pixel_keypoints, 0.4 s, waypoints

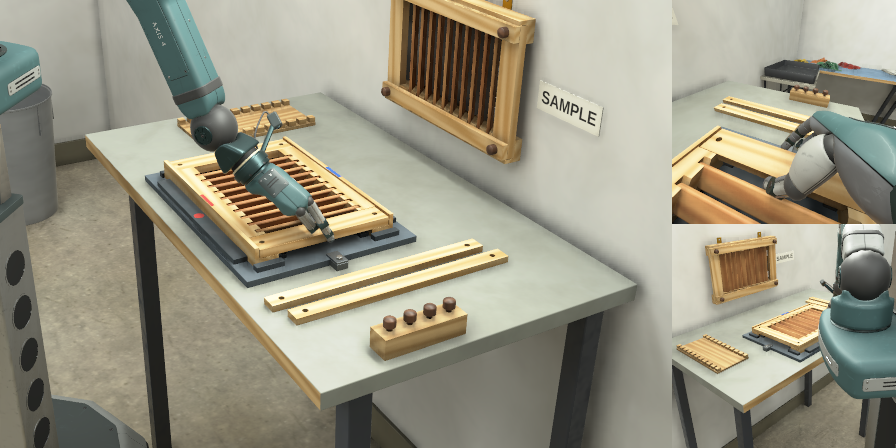R -28 5 1581, 49 60 64, 50 41 -76, 30, tips 14 17 124, 15 78 126, 6 45 62. Base. Camera 763, 1 -89 -46

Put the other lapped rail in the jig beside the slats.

R448423493476481496494504490t501489500i500499500m500500500
